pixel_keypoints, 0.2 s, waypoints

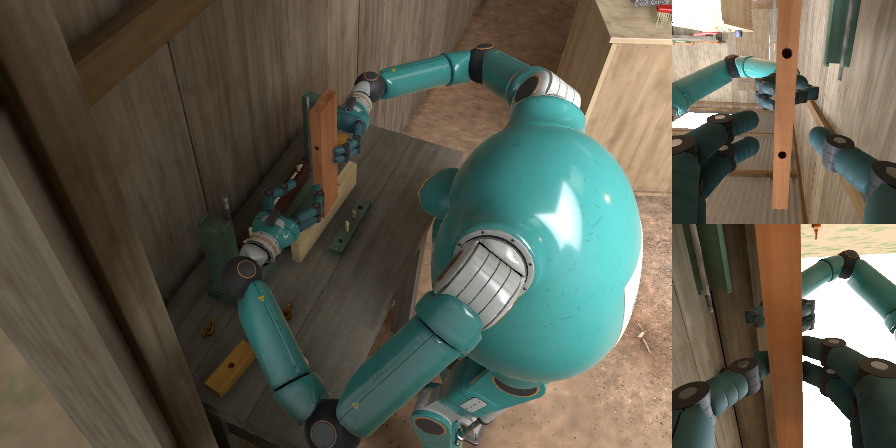R -13 -153 1297, -39 70 -60, 92 29 -26, 15, tips 0 -15 144, 12 17 146, -12 17 146. L -65 -66 1221, 43 -68 60, -91 -33 27, 38, tips 0 28 146, 12 -28 147, -12 -27 147. Base. Camera 1162, 0 -66 -75

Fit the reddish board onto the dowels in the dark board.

R514339500488388498498391501t500534479i500469484m500468483 L439506505456438504480451505t500499500i500502500m500501500
